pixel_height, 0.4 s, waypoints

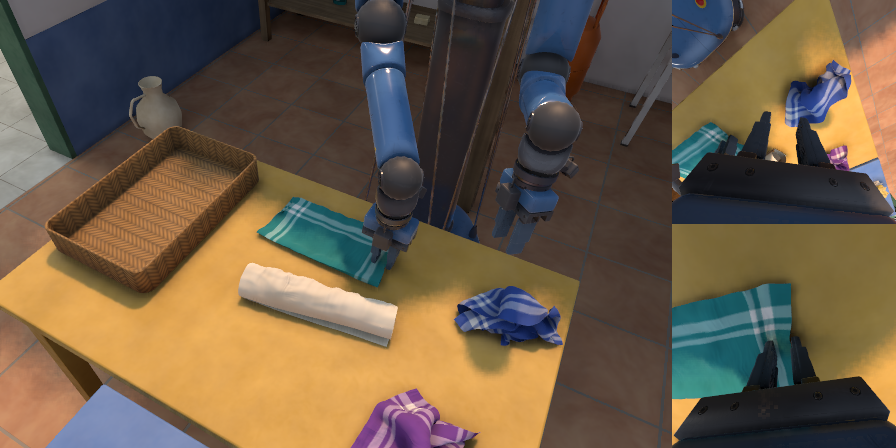R 113 796 664, -4 100 3, 88 5 -47, 23. L 321 668 605, -9 98 -15, 29 -12 -95, 37. Base. Camera 810, 1 72 69, 100 -2 0

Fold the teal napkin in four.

R379257010500500500485 L507238142 B500500500
